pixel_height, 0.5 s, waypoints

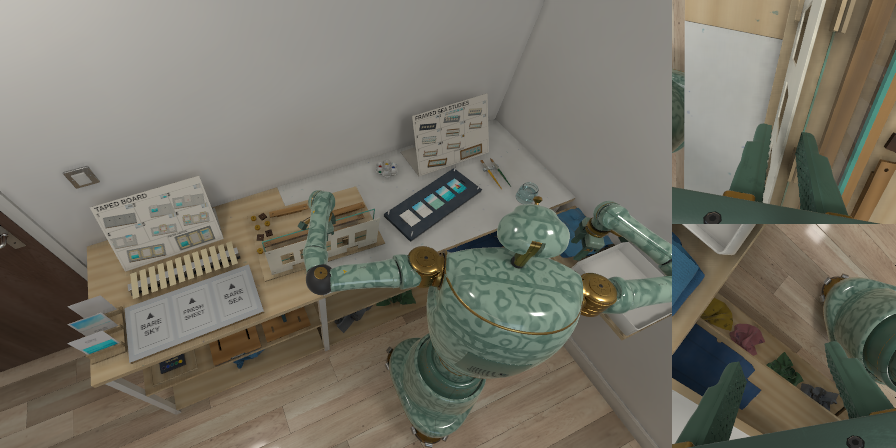R 866 1167 707, 0 100 0, -24 0 -97, 64. L -61 1201 794, -1 100 0, -34 0 94, 21. Base. Camera 1382, -1 82 58, 100 1 0

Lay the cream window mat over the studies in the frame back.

R576248215500500500500 L323232198500500500479 B500500500
